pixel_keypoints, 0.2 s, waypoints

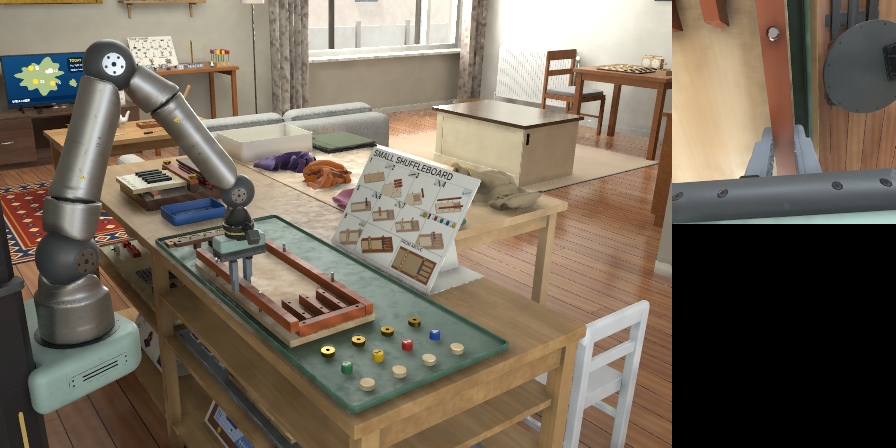R -218 138 1508, -1 94 34, -83 18 -53, 19. Base. Camera 693, 0 -94 -34

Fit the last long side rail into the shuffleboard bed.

R403523503410594500401597506 B500500500
